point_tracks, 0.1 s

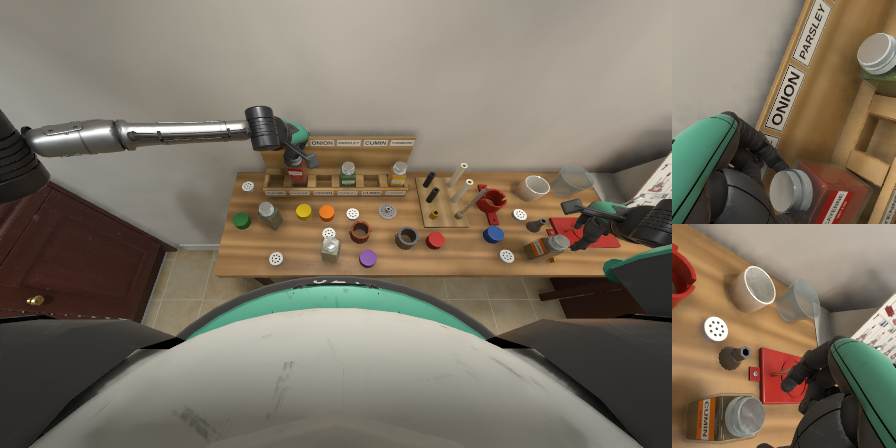R 579 27 536, 21 56 80, 53 -76 39, 33, tips 15 14 124, 15 80 126, 6 43 74, -10 40 66, -22 39 59. L -117 -188 631, -24 30 93, -49 78 -38, 20, tips 14 -22 124, 14 -70 125, 7 -45 63, -10 -43 56, -22 -42 51. Base. Head 0 63. Camera 1434, 0 -44 -90
0: (617.2, 202.6, 0.440)
1: (575.9, 243.0, 0.526)
2: (578.3, 225.8, 0.546)
3: (0.015, 0.014, 0.124)
4: (0.015, 0.080, 0.126)
5: (0.006, 0.043, 0.074)
6: (-0.010, 0.040, 0.066)
7: (-0.022, 0.039, 0.059)
10: (296.9, 126.8, 0.520)
11: (289.5, 161.2, 0.623)
12: (297.6, 151.6, 0.638)
13: (0.014, -0.022, 0.124)
14: (0.014, -0.070, 0.125)
15: (0.007, -0.045, 0.063)
16: (-0.010, -0.043, 0.056)
17: (-0.022, -0.042, 0.051)
base: (0.000, 0.000, 0.000)
head: (-0.002, 1.100)

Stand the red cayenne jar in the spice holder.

0: (613.5, 203.4, 0.446)
1: (572.8, 243.3, 0.532)
2: (576.0, 226.6, 0.552)
3: (0.015, 0.014, 0.125)
7: (-0.021, 0.039, 0.059)
10: (297.3, 126.6, 0.521)
11: (291.1, 159.4, 0.626)
12: (296.0, 153.3, 0.636)
13: (0.017, -0.047, 0.117)
14: (0.018, -0.045, 0.117)
15: (0.007, -0.045, 0.064)
16: (-0.010, -0.043, 0.057)
